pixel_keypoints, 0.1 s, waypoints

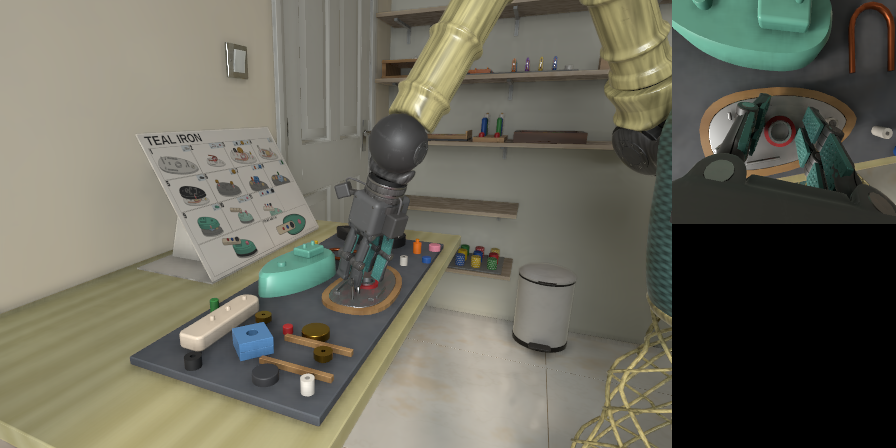R 45 79 734, -20 86 47, 75 -17 64, 44. Camera 306, 0 -97 -25

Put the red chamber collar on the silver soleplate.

R542471497511568498537555498
